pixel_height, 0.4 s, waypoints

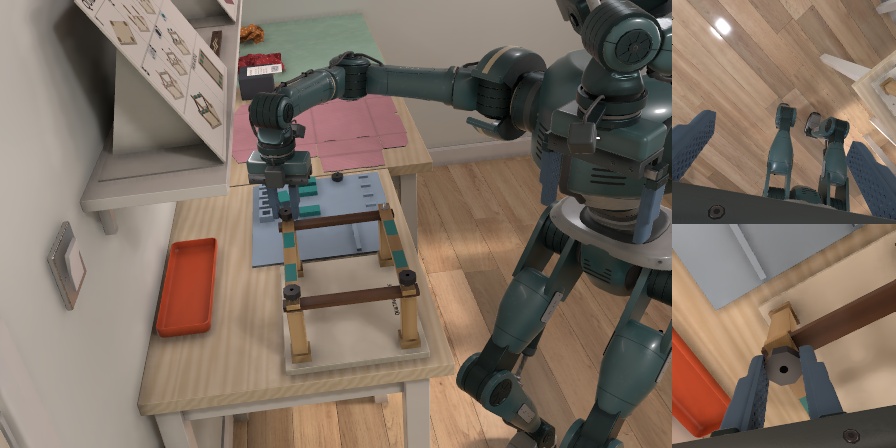R -152 677 1093, 0 100 0, 99 0 -17, 27. L 266 442 667, 0 100 0, -65 0 76, 110. Base. Camera 840, -4 55 84, 100 8 0

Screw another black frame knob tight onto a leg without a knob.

R285211164500500500515 L593211398 B500500500
